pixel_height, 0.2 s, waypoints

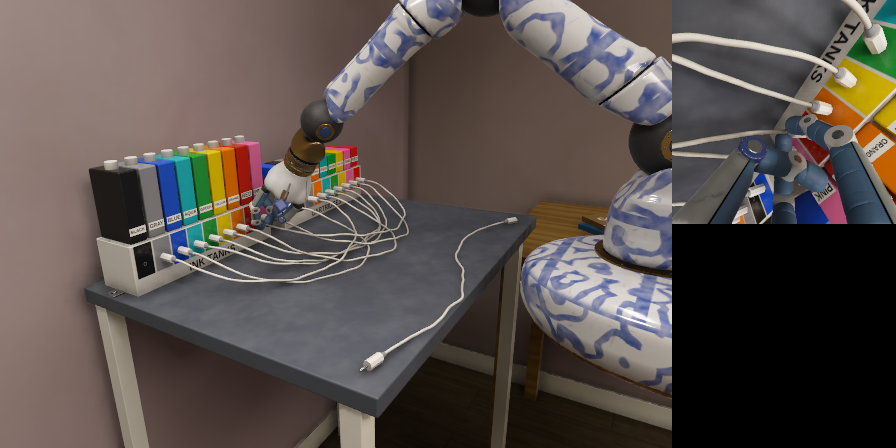R -147 298 933, -48 82 31, -68 -57 45, 17, tips 0 29 102, 10 5 146, -9 5 146. Base. Camera 352, -1 31 95, 100 4 0

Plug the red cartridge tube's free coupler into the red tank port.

R267223054500500500484t500500499i488494495m512494496 B500500500
